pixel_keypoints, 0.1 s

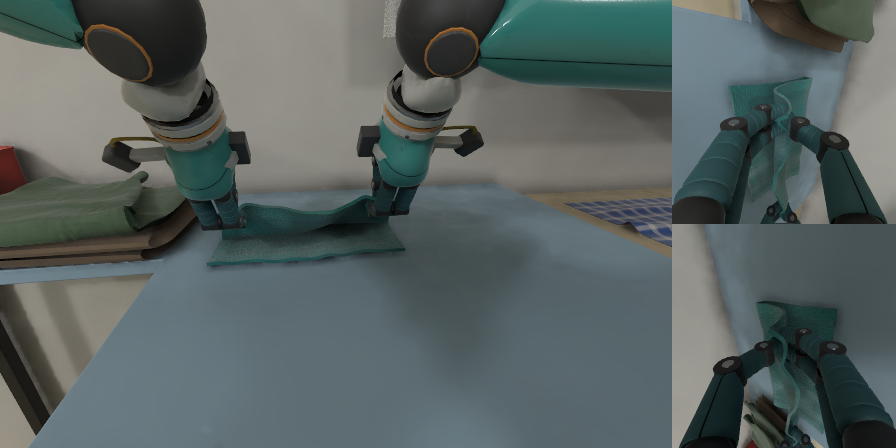R 60 -32 425, -8 46 89, 10 89 -45, 0, tips 0 -7 145, 12 3 147, -12 3 147. L -134 -16 397, -7 46 89, -11 -89 45, 0, tips 0 4 146, 12 -4 147, -12 -4 147. Base. Head -8 23. Camera 980, 0 -92 -39

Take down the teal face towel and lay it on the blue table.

R567386499542466498545486497t500528483i500476486m500477486 L365401498395483497395504496t500471480i500523486m500523487 B500500500
